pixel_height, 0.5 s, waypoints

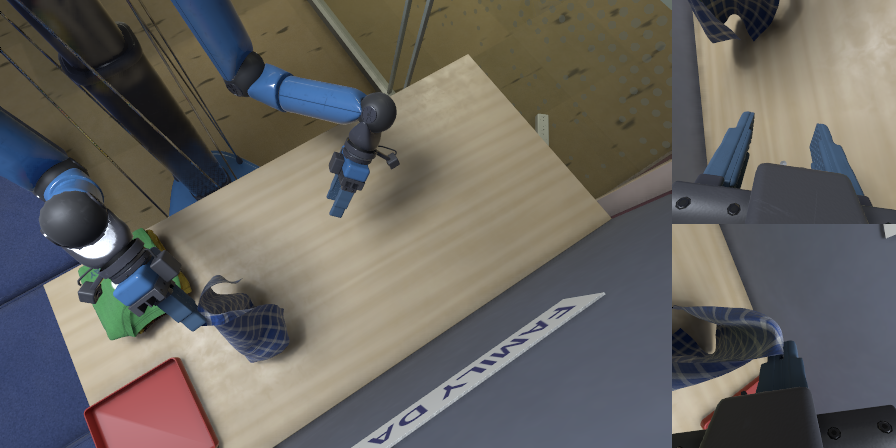R -226 610 27, 57 60 -56, 20 -76 -62, 2. L -4 794 290, -37 74 -56, -11 56 82, 55. Base. Camera 993, 0 96 29, 100 0 0

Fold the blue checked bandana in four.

R196297417485486502499 L334202199 B500500500
